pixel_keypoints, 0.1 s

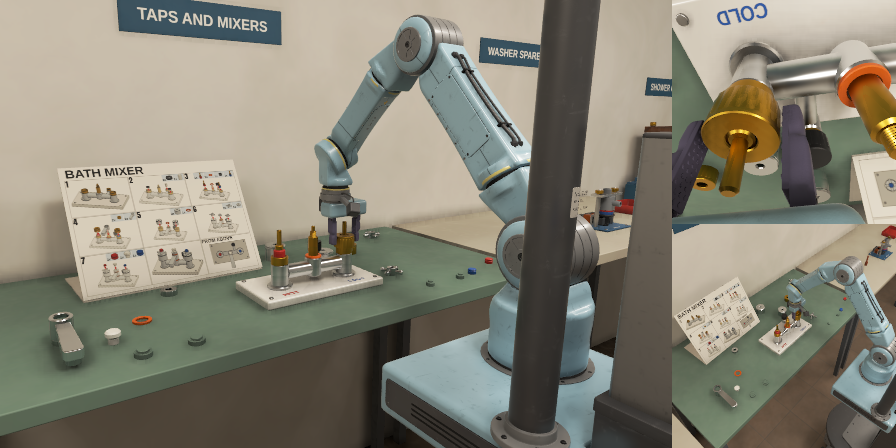R -3 34 1207, -2 98 21, -80 12 -60, 54. Base. Camera 397, 1 -98 -21

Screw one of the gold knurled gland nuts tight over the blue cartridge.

R503444494508518503496527484 B500500500
